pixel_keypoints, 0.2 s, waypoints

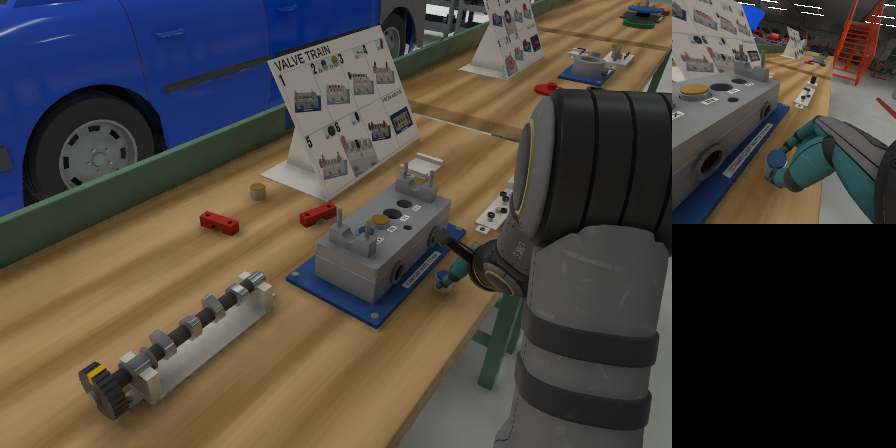R 176 84 783, -48 50 72, 58 -44 69, 12, tips 13 22 104, 12 56 105, 6 37 57. Base. Camera 1388, 3 -83 -56

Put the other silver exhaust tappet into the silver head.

R663497482606558494612548482t502520494i504480493m500500499
